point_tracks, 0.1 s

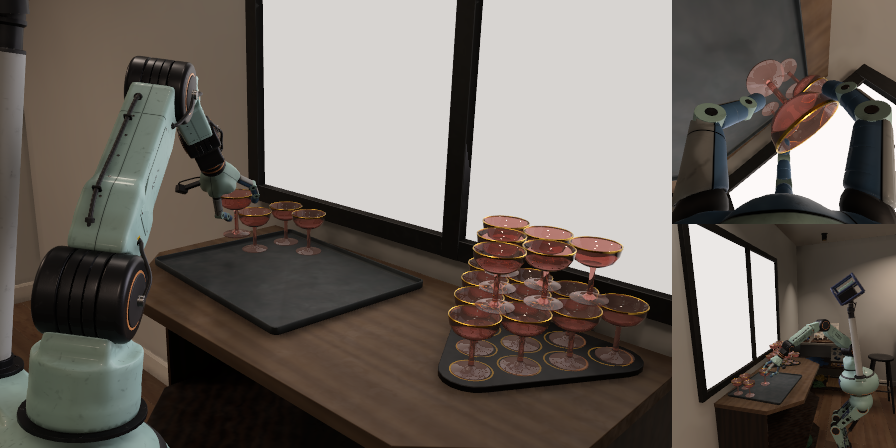R -253 -45 1652, 16 56 81, 22 -82 53, 79, tips 0 -32 147, 50 26 148, -47 27 148. Base. Camera 581, 2 -96 -28
0: (216.5, 174.1, 1.555)
1: (225.1, 221.3, 1.626)
2: (237.2, 188.5, 1.679)
3: (0.000, -0.032, 0.147)
4: (0.050, 0.026, 0.148)
5: (-0.047, 0.027, 0.148)
base: (0.000, 0.000, 0.000)

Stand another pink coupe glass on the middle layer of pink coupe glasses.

0: (229.6, 166.0, 1.520)
1: (239.0, 212.0, 1.595)
2: (249.5, 183.7, 1.639)
4: (0.045, 0.026, 0.148)
5: (-0.042, 0.026, 0.148)
